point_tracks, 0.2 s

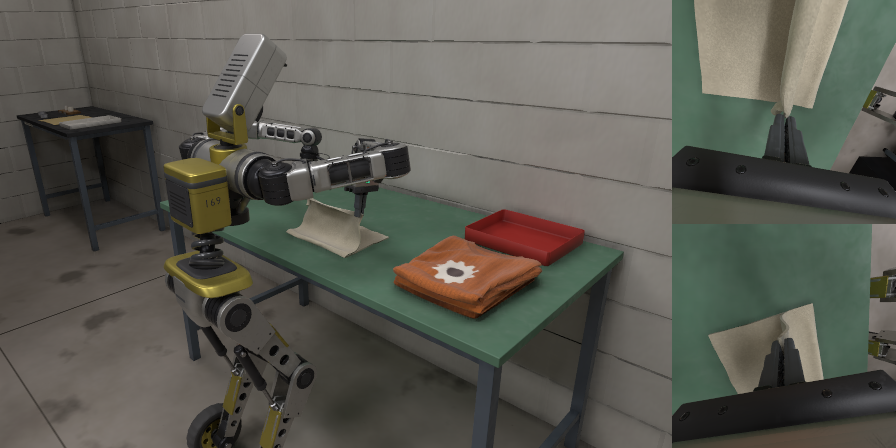R 74 -35 1671, -9 96 26, -73 11 -68, 4. L -105 -101 1852, -9 96 26, -72 11 -68, 2. Base. Camera 1506, -2 -93 -36
0: (361.9, 175.5, 1.641)
1: (360.6, 211.8, 1.679)
2: (355.5, 212.6, 1.663)
10: (308.1, 161.4, 1.822)
11: (303.1, 195.0, 1.845)
12: (307.8, 194.6, 1.860)
base: (0.000, 0.000, 0.000)

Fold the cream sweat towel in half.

0: (365.9, 179.0, 1.658)
1: (363.7, 215.0, 1.695)
2: (359.5, 215.6, 1.681)
10: (312.3, 164.7, 1.840)
11: (307.2, 197.9, 1.863)
12: (311.4, 197.5, 1.877)
